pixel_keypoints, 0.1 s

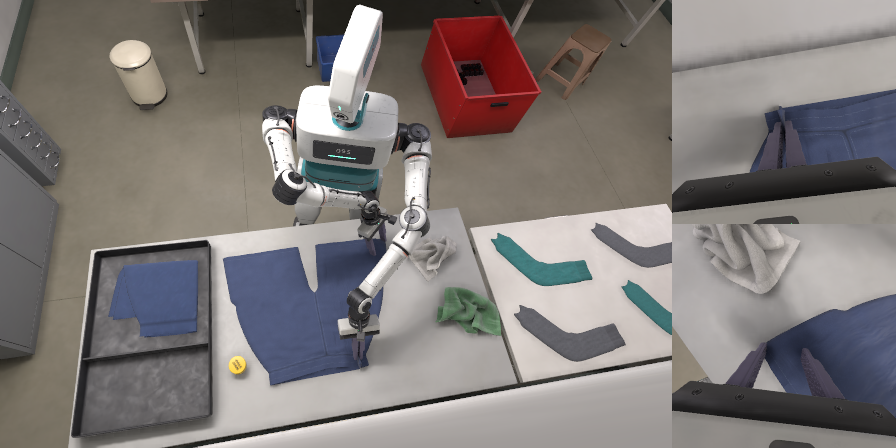R 164 83 1556, 21 61 76, -59 70 -40, 64. L 75 446 1364, 1 82 57, -99 11 -13, 6. Base. Camera 1429, 7 -45 -89

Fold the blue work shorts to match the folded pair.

R537503503546522501535542504 L520659504515694504525692505 B500500500
